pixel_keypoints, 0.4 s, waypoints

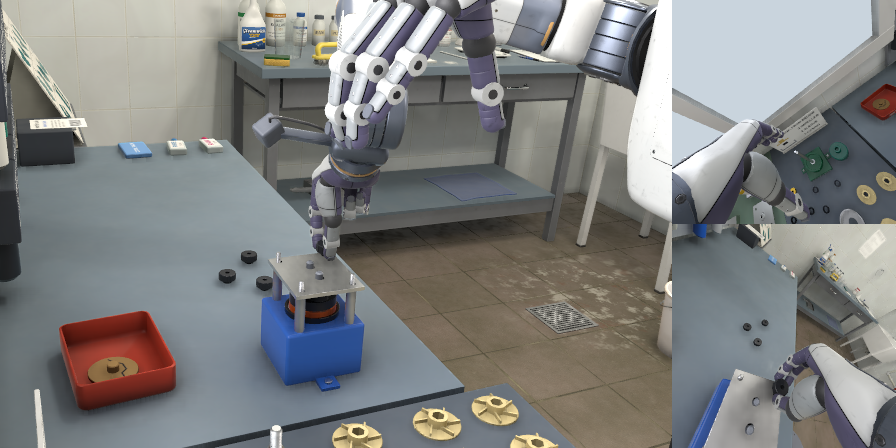R -11 25 900, -7 92 38, -15 -39 91, 16, tips 14 31 124, 25 62 126, 5 63 125, -10 42 56, -22 41 51. L 57 -71 484, -6 92 38, 92 -10 39, 96, tips 15 12 123, 21 -106 124, 4 -106 125, -13 -107 122, -28 -104 102. Base. Camera 505, 6 -92 -38

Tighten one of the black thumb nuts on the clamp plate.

R494391502481530512493523491t504523492i497487496m500491496r500500500l500500500 L603101502 B500500500
